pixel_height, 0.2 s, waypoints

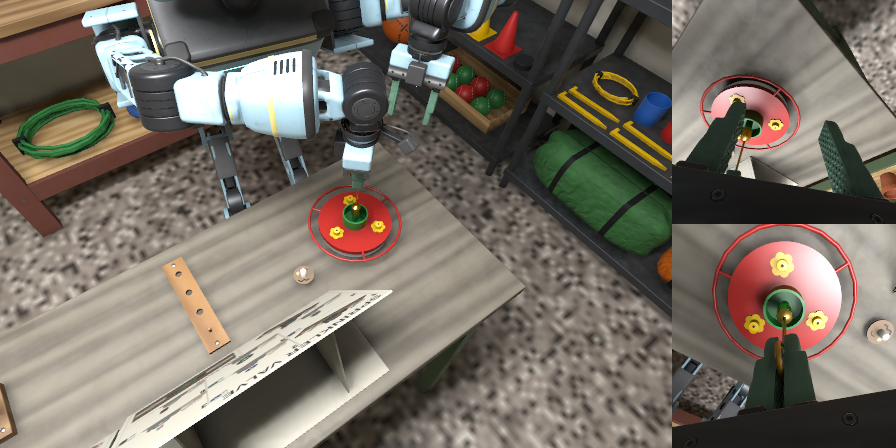R 53 666 550, 1 100 0, -16 0 -99, 3. L 157 623 692, -10 97 -23, 92 0 -39, 62. Base. Camera 833, 1 83 56, 100 -1 0

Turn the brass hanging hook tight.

R357182160502554501497 L409112210
